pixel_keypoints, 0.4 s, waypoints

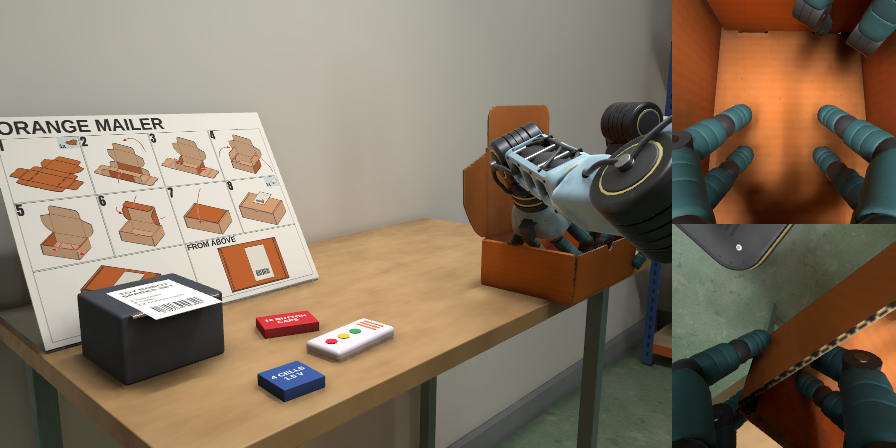R 464 58 992, 1 98 19, -99 3 -11, 5, tips 19 -17 127, 19 4 128, -19 17 128, -19 -9 130. L 348 61 962, 42 72 55, 70 13 -70, 47, tips 19 32 131, 19 -31 130, -19 -33 131, -19 32 131. Base. Camera 1057, -1 -98 -19

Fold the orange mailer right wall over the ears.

R786445500799552503759555497t499480502i500530502m500517502r500474500 L699481502738570500695557503t500500500i500500500m500503501r500498500
